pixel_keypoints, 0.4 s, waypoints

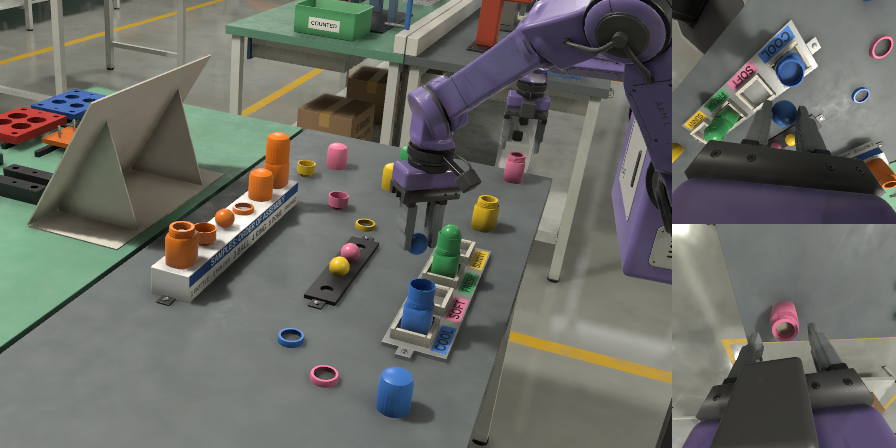R 434 -187 1887, -9 90 42, -98 -16 15, 65. L 125 22 1231, -9 90 43, -92 8 -37, 34. Base. Camera 682, 9 -90 -42

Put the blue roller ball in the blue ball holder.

R691307500 L601436473575548475603544473 B500500500
